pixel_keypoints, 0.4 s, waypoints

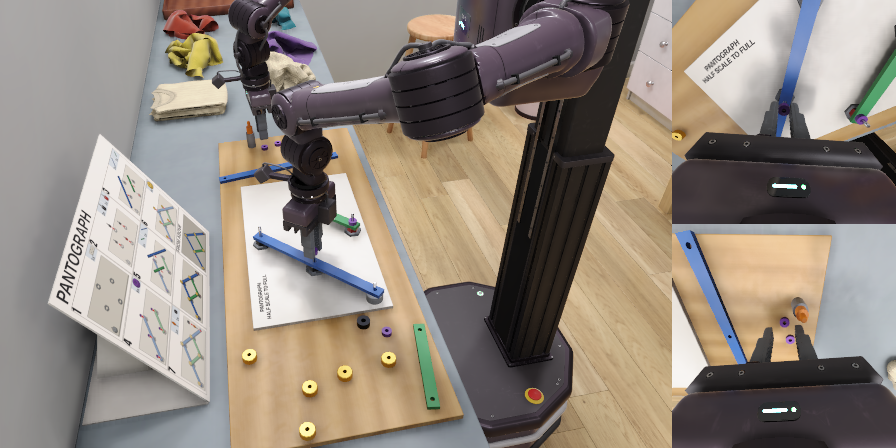R -185 -234 1395, 3 78 63, -28 -60 75, 31. L -43 44 1030, 2 79 61, 45 -55 70, 16. Base. Camera 1541, -3 -77 -63

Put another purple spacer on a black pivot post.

R420294500428367500424353500 L477455515479534502474541512 B499500500
